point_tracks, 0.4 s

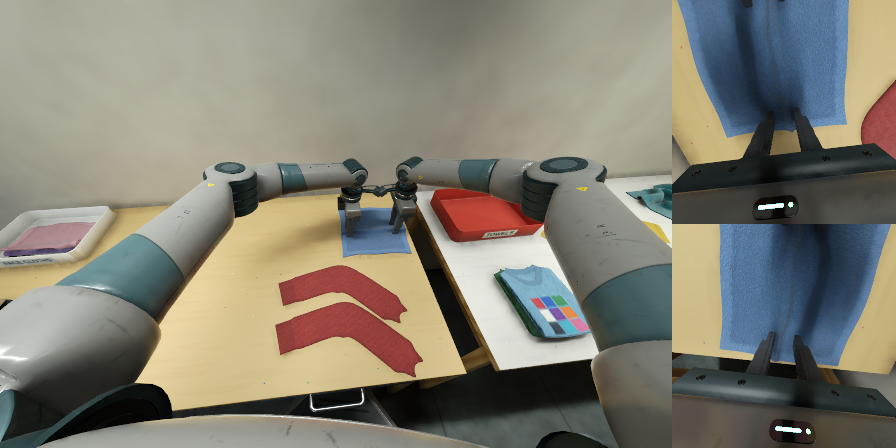R 226 11 870, -1 66 75, -8 -75 66, 34. L 51 22 861, 0 67 75, 8 74 -66, 35. Base. Head 5 48. Camera 1472, 0 -67 -75
0: (400.0, 203.3, 0.780)
1: (394.9, 231.2, 0.852)
2: (391.4, 220.6, 0.888)
10: (349.7, 206.2, 0.771)
11: (349.0, 234.3, 0.843)
12: (347.3, 223.3, 0.879)
base: (0.000, 0.000, 0.000)
head: (0.089, 0.838)

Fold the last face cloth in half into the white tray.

0: (399.9, 203.9, 0.783)
1: (394.7, 231.3, 0.856)
2: (391.5, 221.5, 0.889)
10: (349.6, 206.6, 0.773)
11: (348.8, 233.9, 0.846)
12: (347.3, 224.3, 0.879)
